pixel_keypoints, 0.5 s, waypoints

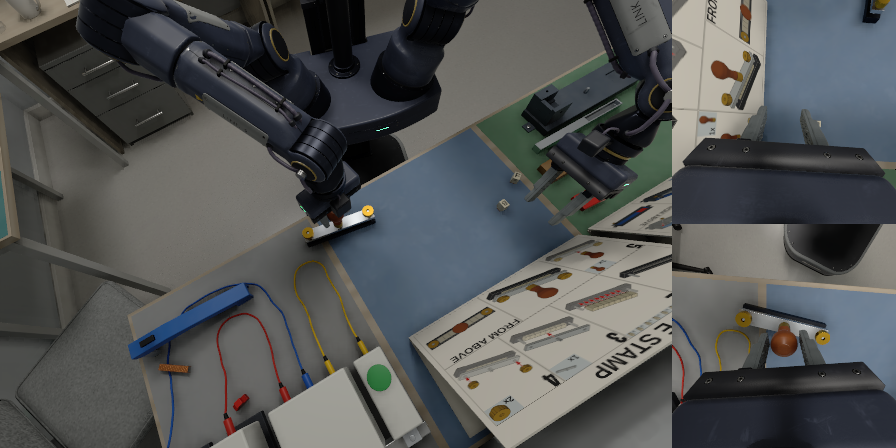R -2 -21 681, 11 38 92, 78 -61 16, 43. L 375 -31 590, -31 66 69, -41 -74 53, 48. Camera 705, -12 -38 -92

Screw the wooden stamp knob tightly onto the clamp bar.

R489442499490492502506474497 L763393500
